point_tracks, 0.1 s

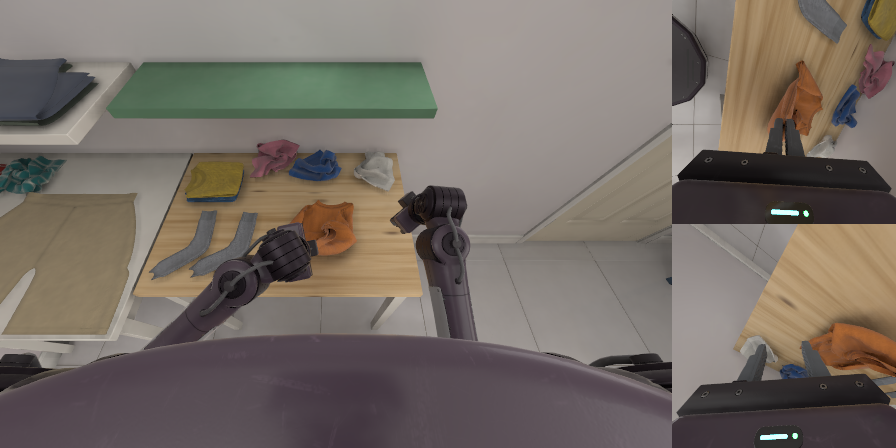R 180 -25 664, -7 5 100, -77 63 -9, 50. L -84 61 596, -2 6 100, -20 -98 5, 4. Base. Head 0 58. Camera 719, 0 -53 -85
0: (420.5, 208.9, 0.544)
1: (411.4, 205.6, 0.667)
2: (392.1, 221.9, 0.661)
10: (292.5, 251.3, 0.477)
11: (299.3, 243.5, 0.597)
12: (301.2, 253.3, 0.596)
base: (0.000, 0.000, 0.000)
head: (-0.001, 1.013)

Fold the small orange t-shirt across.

0: (418.9, 214.5, 0.539)
1: (409.7, 206.6, 0.660)
2: (389.0, 221.9, 0.657)
10: (291.0, 241.5, 0.462)
11: (299.5, 231.1, 0.581)
12: (300.6, 242.1, 0.582)
